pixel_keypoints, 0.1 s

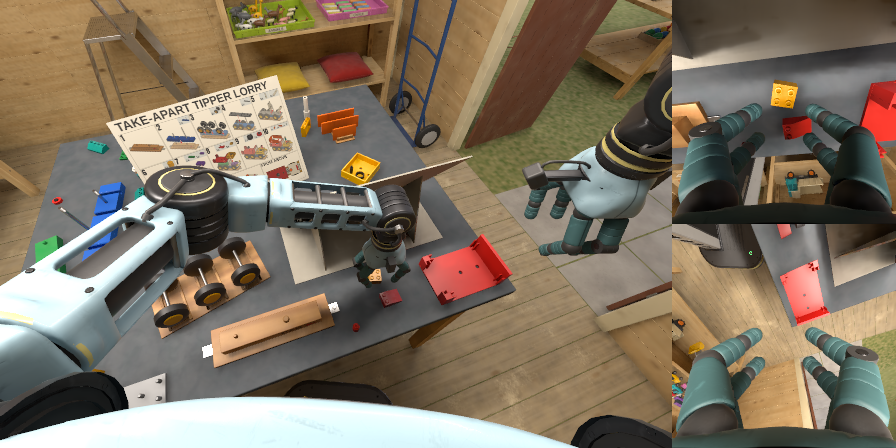R 310 7 399, 9 55 83, 4 -84 54, 44, tips 18 -30 131, 19 30 131, -19 30 131, -19 -30 131. L 100 115 647, 2 62 78, 98 -17 11, 44, tips 18 30 131, 19 -30 131, -19 -30 131, -19 30 131. Base. Head 4 56. Camera 1467, 0 -56 -83

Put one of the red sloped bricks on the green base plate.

R778417500723534503708481497t500500500i500500500m500500500r500500500 L546537528552575523529582525t500500500i500500500m500499500r500500500 B500500500
